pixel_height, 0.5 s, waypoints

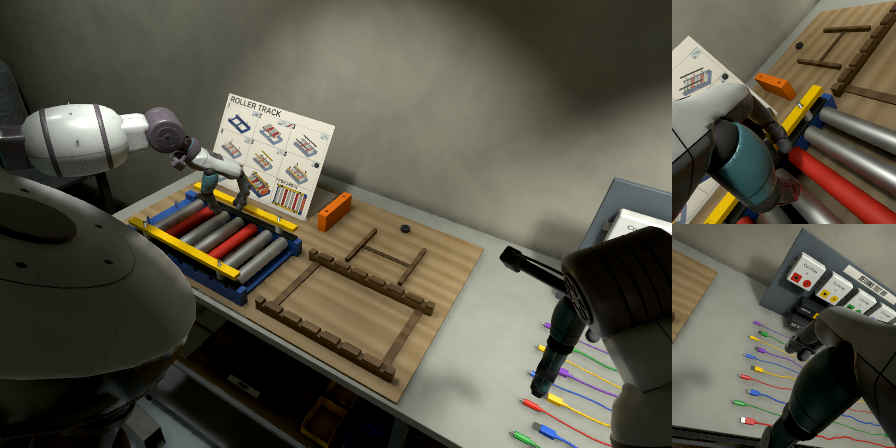R 341 475 375, 0 100 0, 72 0 70, 119, tips 21 -14 152, 30 130 154, 6 130 155. L -245 641 937, 1 100 0, -87 1 -50, 34, tips 22 -31 153, 30 -85 155, 6 -86 155. Base. Camera 795, 3 59 81, 100 -6 0

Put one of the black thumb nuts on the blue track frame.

R563352320500500500500t500500500 L267190143500551501499t500500500i500500500m500500499 B500500500
